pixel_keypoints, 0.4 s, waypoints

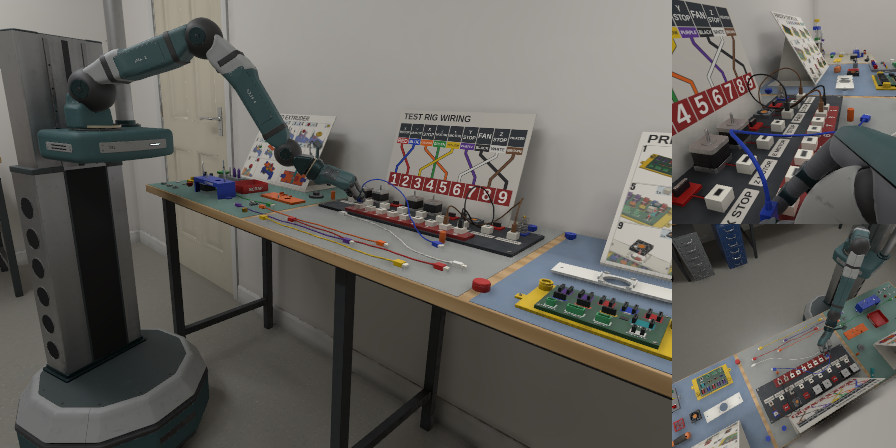R 64 -77 1184, 53 55 65, 70 16 -70, 1, tips 17 37 124, 16 61 127, 7 45 63. Base. Camera 297, 3 -96 -27

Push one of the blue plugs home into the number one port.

R498424501518462499522463504t502527488i506469486m500500501 B500500500
